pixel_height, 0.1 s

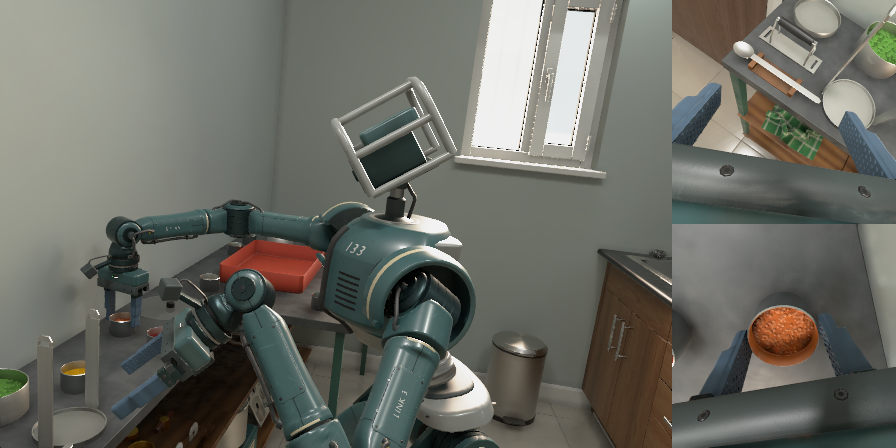R -451 508 1174, 0 100 1, -93 0 37, 62. L -251 391 679, -74 64 -21, -27 0 96, 110. Base. Camera 545, 2 20 98, 100 -10 0

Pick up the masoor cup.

R122318035500500500489 L127384154 B500500500
